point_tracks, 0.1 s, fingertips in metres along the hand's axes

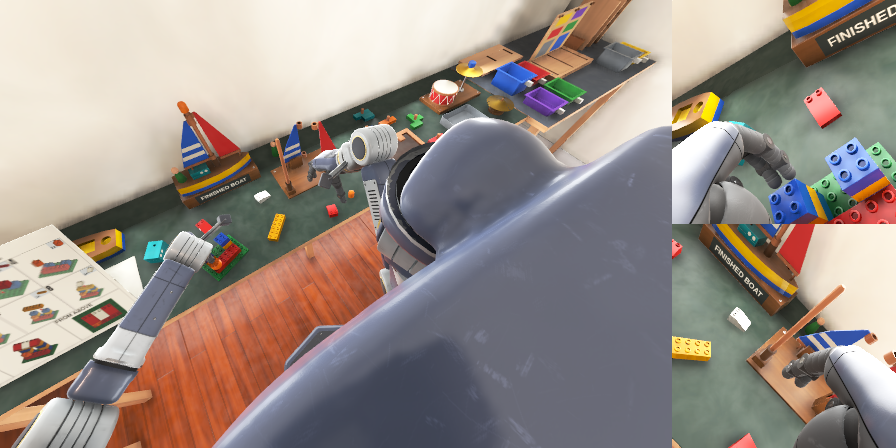R -24 -100 660, 0 50 87, -73 -59 34, 96, tips 15 -12 123, 24 105 124, 6 106 125, -10 40 66, -21 39 60. L -388 89 711, -2 48 88, 82 51 -27, 42, tips 15 -18 124, 23 -75 125, 6 -76 125, -10 -41 62, -21 -39 56. Base. Camera 725, 0 -50 -87
0: (324.5, 153.3, 0.556)
1: (341.9, 198.0, 0.641)
2: (311.3, 175.2, 0.680)
3 thumb: (0.015, -0.012, 0.123)
4 index: (0.024, 0.105, 0.124)
5 middle: (0.006, 0.106, 0.125)
6 ring: (-0.010, 0.040, 0.066)
7 little: (-0.021, 0.039, 0.060)
10: (181.3, 235.2, 0.606)
11: (210.4, 259.0, 0.702)
12: (196.2, 247.4, 0.719)
13 thumb: (0.015, -0.018, 0.124)
14 index: (0.023, -0.075, 0.125)
15 middle: (0.006, -0.076, 0.125)
16 ring: (-0.010, -0.041, 0.062)
17 little: (-0.021, -0.039, 0.056)
base: (0.000, 0.000, 0.000)

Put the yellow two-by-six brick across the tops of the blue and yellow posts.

0: (317.8, 156.8, 0.565)
1: (334.0, 198.4, 0.653)
2: (307.5, 179.8, 0.685)
3 thumb: (0.015, 0.000, 0.124)
4 index: (0.024, 0.090, 0.126)
5 middle: (0.006, 0.094, 0.125)
6 ring: (-0.010, 0.040, 0.067)
10: (178.7, 233.1, 0.595)
11: (208.6, 257.6, 0.692)
12: (194.2, 245.8, 0.708)
16 ring: (-0.010, -0.041, 0.064)
17 little: (-0.021, -0.039, 0.058)
